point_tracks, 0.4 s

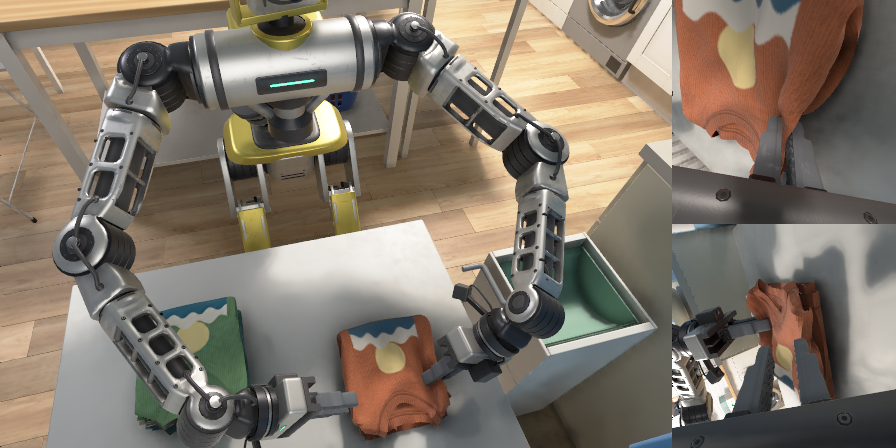R 13 273 639, 85 13 50, -46 63 62, 20. L 162 257 705, -58 64 51, 78 24 58, 6. Base. Camera 1439, 1 -62 -79
0: (269.8, 409.6, 0.578)
1: (349.9, 397.5, 0.626)
2: (337.3, 407.2, 0.651)
10: (486.0, 341.2, 0.643)
11: (436.5, 376.6, 0.712)
12: (426.4, 376.2, 0.697)
base: (0.000, 0.000, 0.000)

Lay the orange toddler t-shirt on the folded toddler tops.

0: (272.6, 401.0, 0.568)
1: (353.0, 391.8, 0.619)
2: (334.7, 404.6, 0.648)
10: (494.6, 342.1, 0.655)
11: (436.9, 376.4, 0.712)
12: (429.4, 375.0, 0.695)
